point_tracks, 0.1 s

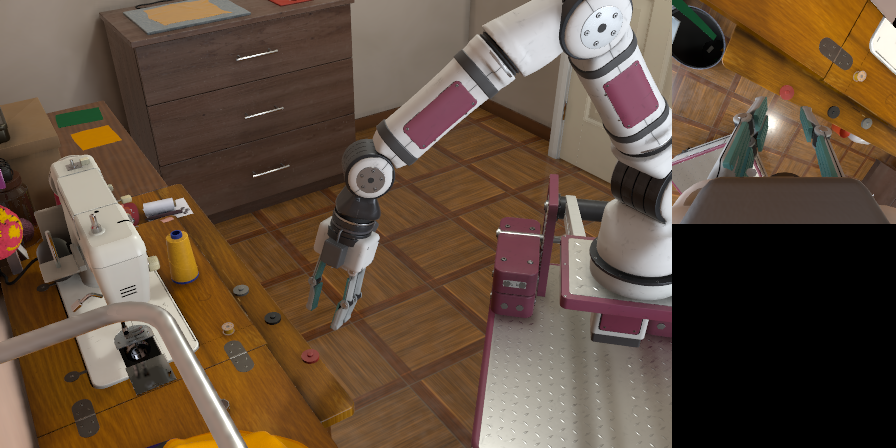R -13 131 1078, -24 86 46, -84 -42 35, 42. Camera 795, -5 -84 -54
0: (345.4, 242.1, 1.022)
1: (343.4, 314.6, 1.067)
2: (311.0, 296.5, 1.089)

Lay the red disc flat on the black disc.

0: (319.6, 255.3, 1.028)
1: (328.6, 326.3, 1.072)
2: (300.4, 308.4, 1.105)
